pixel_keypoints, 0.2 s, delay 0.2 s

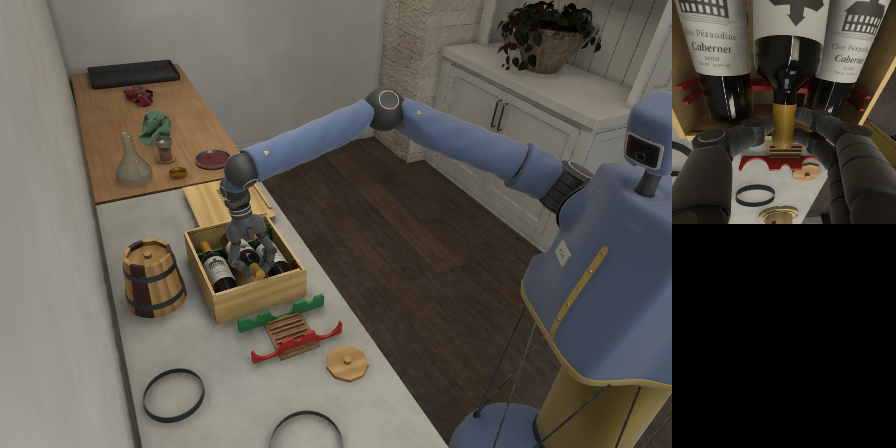R -236 130 1452, 15 87 47, 87 -34 36, 21, tips 0 -23 176, 15 21 177, -15 21 177. Base. Camera 1101, 5 -81 -59

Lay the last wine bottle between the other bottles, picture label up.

R410519505415571511423566508t500529487i500477491m500477491 B500500500
